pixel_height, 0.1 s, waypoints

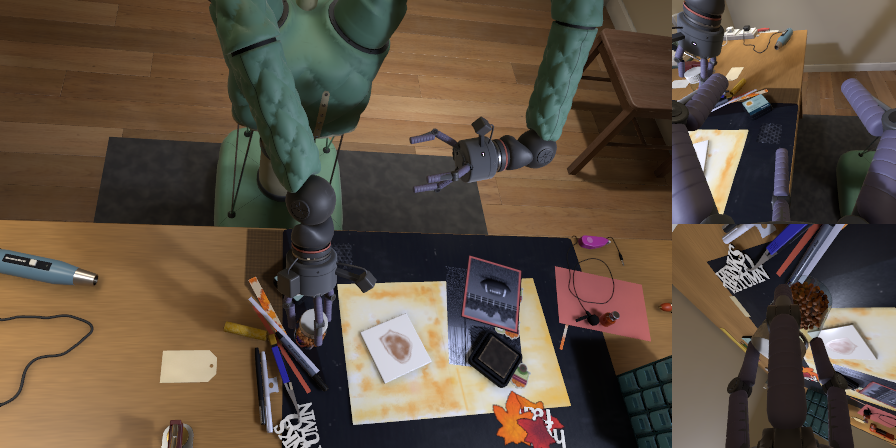R 112 892 297, 13 83 -54, -20 55 81, 61. L 291 795 581, -96 15 -22, -26 -35 90, 102. Camera 1018, 15 86 49, 99 -17 0

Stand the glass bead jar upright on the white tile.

R337325127499493500495 L415169224500500500500
